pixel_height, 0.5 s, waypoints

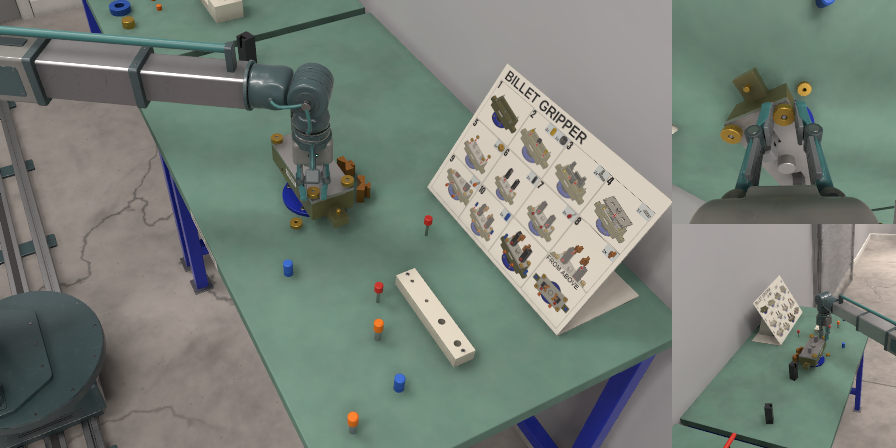R -39 919 954, 0 100 0, -100 0 -7, 23. Base. Camera 1027, 0 73 69, 100 0 0

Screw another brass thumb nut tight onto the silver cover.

R312189108500546500477 B500500500
